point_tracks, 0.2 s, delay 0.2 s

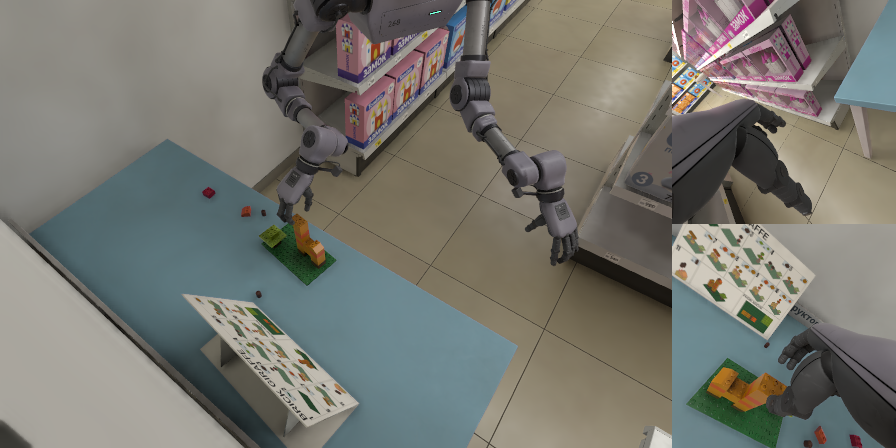R -108 -29 1200, 2 63 78, -71 55 -43, 48, tips 15 15 124, 23 78 125, 5 78 126, -11 40 66, -27 38 59. L 565 55 1146, 4 61 79, -39 -72 58, 96, tips 15 12 123, 26 -105 124, 5 -106 125, -16 -106 122, -40 -102 103. Base. Camera 1121, -4 -61 -79
0: (293.5, 183.4, 1.106)
1: (306.3, 206.4, 1.214)
2: (288.4, 219.3, 1.185)
3: (0.015, 0.015, 0.124)
4: (0.023, 0.078, 0.125)
5: (0.005, 0.078, 0.126)
6: (-0.011, 0.040, 0.066)
7: (-0.027, 0.038, 0.059)
10: (558.4, 215.7, 1.051)
11: (527.7, 227.9, 1.179)
12: (556.4, 259.5, 1.112)
13: (0.015, 0.012, 0.123)
14: (0.026, -0.105, 0.124)
15: (0.005, -0.106, 0.125)
16: (-0.016, -0.106, 0.122)
17: (-0.040, -0.102, 0.103)
base: (0.000, 0.000, 0.000)

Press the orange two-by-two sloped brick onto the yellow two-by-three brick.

0: (293.4, 183.4, 1.106)
1: (306.2, 206.4, 1.215)
2: (288.2, 219.3, 1.185)
4: (0.024, 0.079, 0.125)
10: (558.2, 215.7, 1.052)
11: (527.5, 227.9, 1.180)
12: (556.2, 259.5, 1.113)
base: (-0.014, -0.051, -0.002)
